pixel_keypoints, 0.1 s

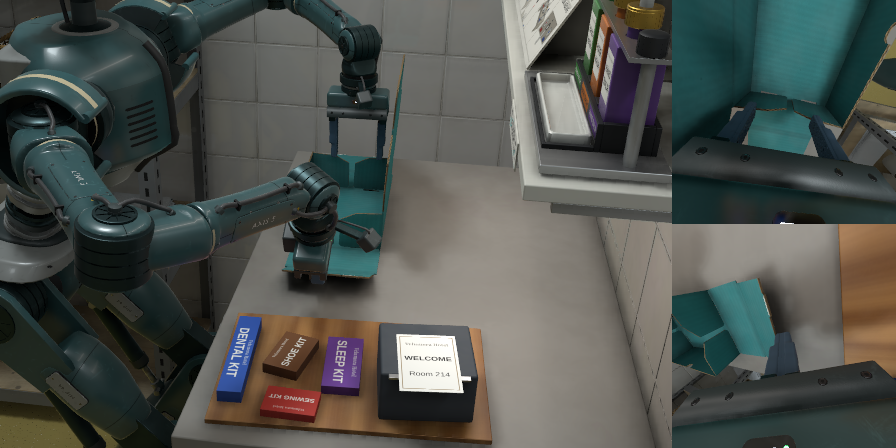R -28 78 1355, 3 59 81, -13 80 -58, 0. L 40 -138 1672, -1 88 47, -99 -7 12, 75. Base. Camera 1555, 2 -88 -48

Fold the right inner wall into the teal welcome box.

R477520495484550505482569509 L520313506491399506544405506
